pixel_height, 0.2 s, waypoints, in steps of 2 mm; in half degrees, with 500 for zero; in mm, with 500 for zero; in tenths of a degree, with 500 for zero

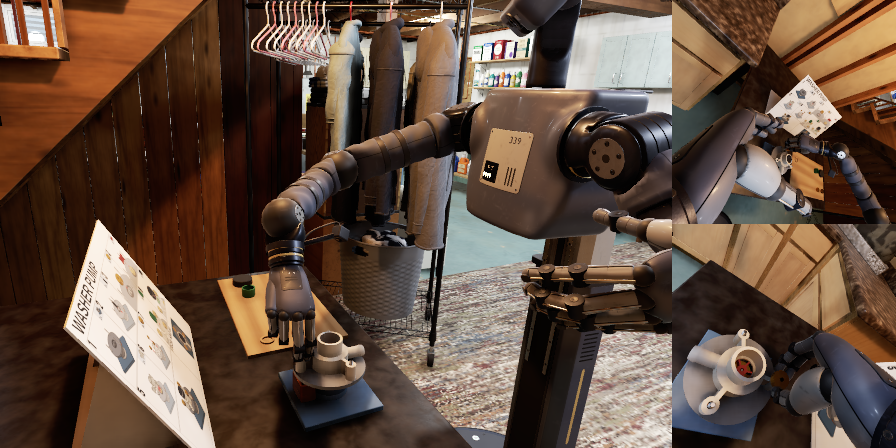R -46 409 628, 0 100 0, 24 0 -97, 16, tips 15 32 124, 24 64 125, 6 62 125, -10 40 63, -21 39 57. L 236 137 398, -50 11 86, 76 -41 50, 96, tips 15 12 123, 21 -106 124, 4 -106 125, -13 -107 122, -28 -104 102. Base. Camera 1281, 1 29 96, 100 -3 0

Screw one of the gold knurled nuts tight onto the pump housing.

R299347437500508500485t503521492i499490497m500491496r500500497l501500498 L572247572500500500500t500500500 B500500500
